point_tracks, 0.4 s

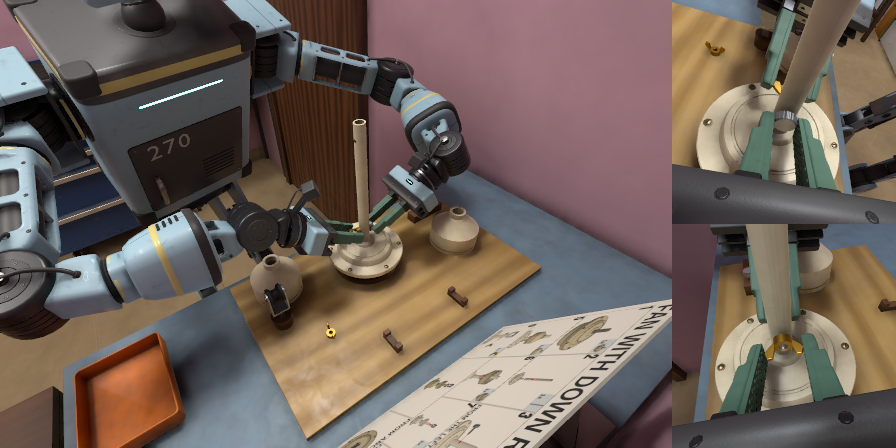R 32 18 682, 82 7 57, 49 44 -76, 32. L 79 -1 701, -73 68 5, -50 -59 63, 19. Base. Camera 575, -7 -75 -66
0: (298.0, 228.3, 0.614)
1: (344.2, 226.3, 0.702)
2: (357.8, 238.2, 0.662)
10: (416.8, 182.5, 0.695)
11: (368.2, 216.9, 0.713)
12: (379.0, 228.0, 0.689)
base: (0.000, 0.000, 0.000)

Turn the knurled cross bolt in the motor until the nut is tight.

0: (304.9, 238.2, 0.598)
1: (348.8, 229.6, 0.687)
2: (353.9, 237.2, 0.678)
10: (403.8, 179.5, 0.732)
11: (369.8, 223.0, 0.716)
12: (376.3, 222.0, 0.687)
